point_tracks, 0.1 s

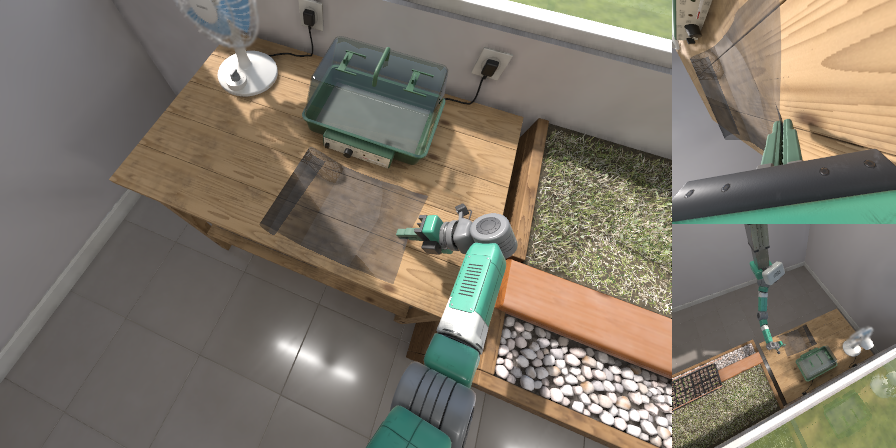R 177 27 732, -65 0 76, 65 51 56, 2. Base. Camera 723, 0 -36 -93
0: (444.5, 234.5, 0.641)
1: (399.4, 231.0, 0.726)
2: (403.6, 235.0, 0.738)
base: (0.000, 0.000, 0.000)

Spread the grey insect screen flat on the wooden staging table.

0: (444.8, 234.3, 0.641)
1: (399.3, 230.6, 0.725)
2: (404.2, 235.2, 0.739)
